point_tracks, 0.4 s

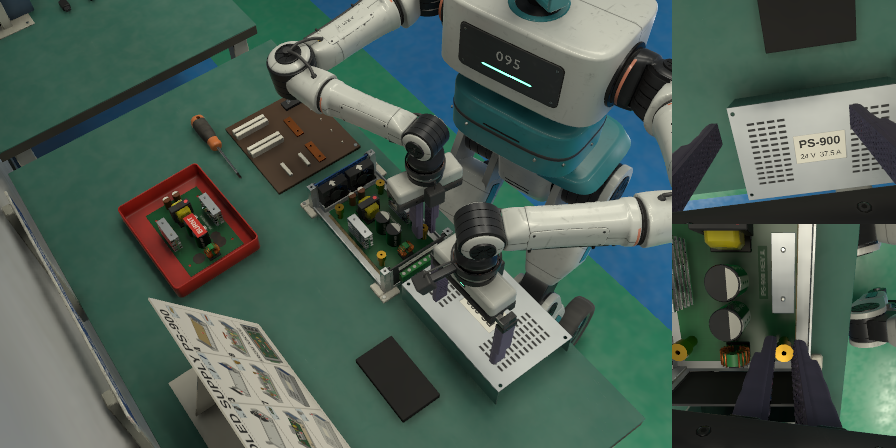R 168 7 1474, 8 58 81, 90 -40 20, 16. L 209 157 1219, 8 57 81, -57 -64 51, 128. Base. Camera 1267, -8 -58 -81
0: (423.6, 188.2, 1.376)
1: (414.4, 230.5, 1.470)
2: (430.9, 223.0, 1.477)
10: (471.7, 283.8, 1.121)
11: (437.2, 290.3, 1.257)
12: (498.4, 356.6, 1.181)
base: (0.000, 0.000, 0.000)

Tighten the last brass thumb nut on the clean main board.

0: (423.2, 187.6, 1.376)
1: (417.5, 224.3, 1.477)
2: (427.0, 228.2, 1.470)
10: (471.6, 283.6, 1.122)
11: (437.1, 290.1, 1.257)
12: (498.3, 356.4, 1.182)
